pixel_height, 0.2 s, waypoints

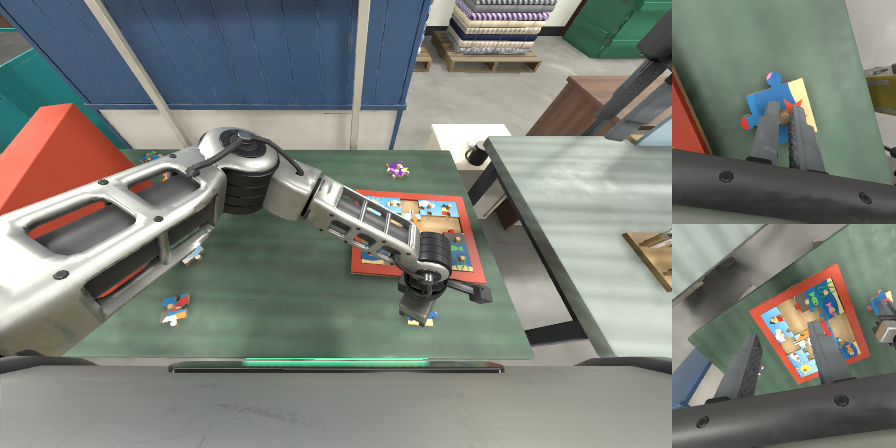R 399 187 299, 0 100 0, -35 0 -94, 44. L 184 509 108, 22 96 -16, -57 -1 -82, 10. Base. Head 0 57. Camera 533, 0 84 55, 100 0 0

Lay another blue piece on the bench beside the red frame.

R614119346500500500500 L420310022500500500523 B500500500 E504498
